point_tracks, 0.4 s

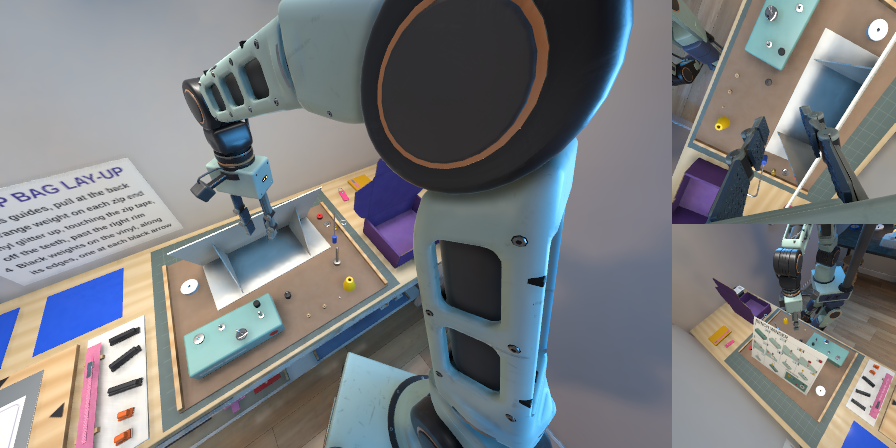R -182 10 537, -2 69 72, -97 -19 16, 46. Base. Camera 1525, 0 -66 -75
0: (245.4, 187.0, 0.450)
1: (271.7, 230.1, 0.531)
2: (246.7, 224.7, 0.542)
base: (0.000, 0.000, 0.000)

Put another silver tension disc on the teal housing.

0: (273.7, 148.6, 0.477)
1: (292.6, 197.1, 0.554)
2: (271.7, 188.7, 0.575)
